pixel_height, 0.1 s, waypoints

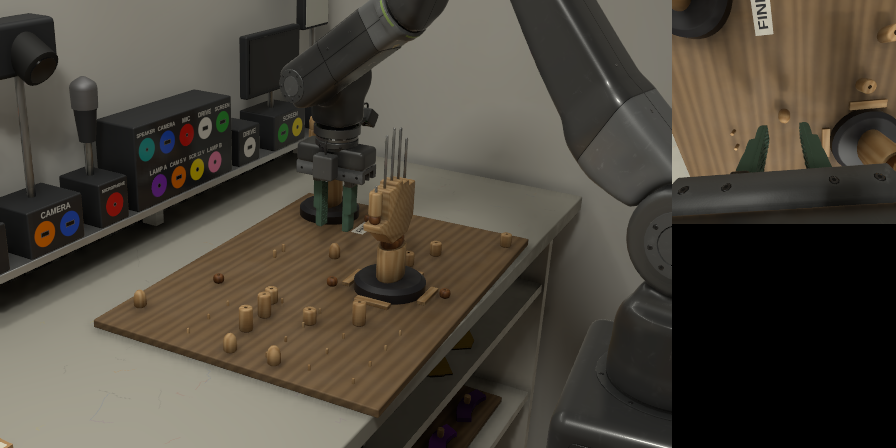R 12 510 1276, 0 100 0, 88 0 -47, 34. Base. Camera 585, 1 38 93, 100 -3 0

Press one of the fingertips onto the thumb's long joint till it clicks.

R334227063500500500500 B500500500
